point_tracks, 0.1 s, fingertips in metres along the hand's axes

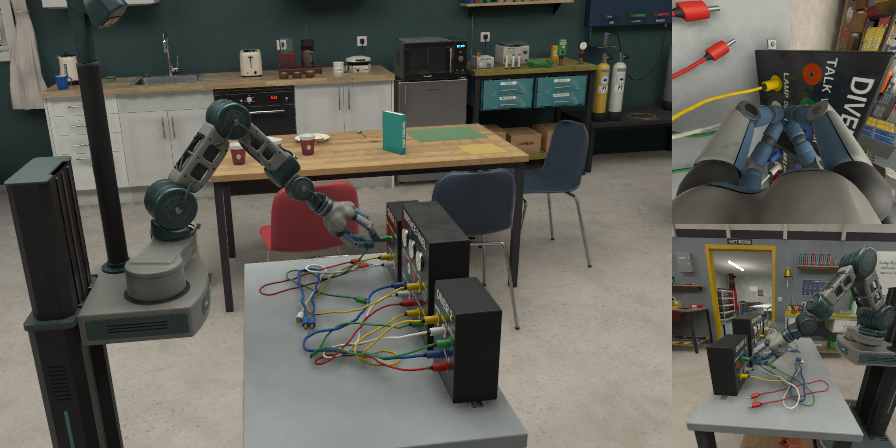R 101 44 1973, 78 55 30, 52 -30 -80, 8, tips 0 -13 158, 13 0 158, 0 14 158, -16 0 158. Base. Camera 862, -3 -94 -35
0: (337.7, 215.5, 1.937)
1: (367.0, 239.5, 1.984)
2: (372.4, 236.7, 1.962)
3 thumb: (0.000, -0.013, 0.158)
4 index: (0.013, 0.000, 0.158)
5 middle: (0.000, 0.014, 0.158)
6 ring: (-0.016, 0.000, 0.158)
base: (0.000, 0.000, 0.000)

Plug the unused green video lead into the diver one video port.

0: (339.1, 216.9, 1.938)
1: (369.1, 240.4, 1.982)
2: (373.0, 238.4, 1.966)
3 thumb: (0.000, -0.007, 0.157)
4 index: (0.007, 0.000, 0.157)
5 middle: (0.000, 0.008, 0.157)
6 ring: (-0.009, 0.000, 0.157)
